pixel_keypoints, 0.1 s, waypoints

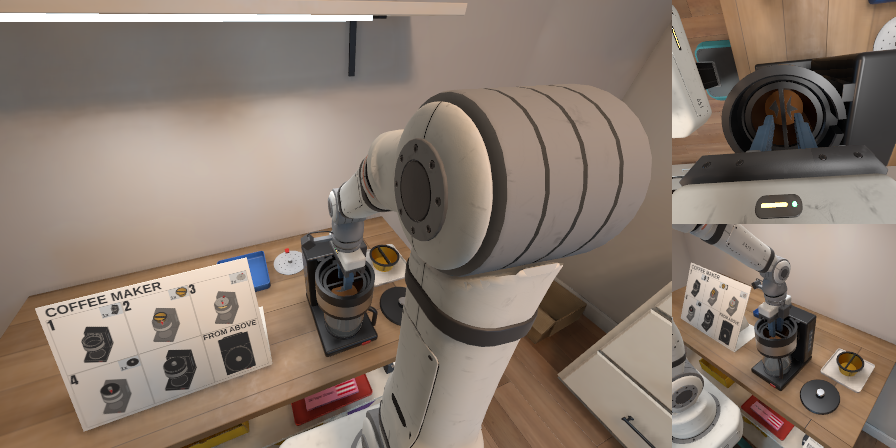R 23 139 656, -1 79 61, -33 -58 74, 29. Base. Camera 731, 0 -79 -62

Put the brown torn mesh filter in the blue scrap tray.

R510534510512596510505575509 B499500500
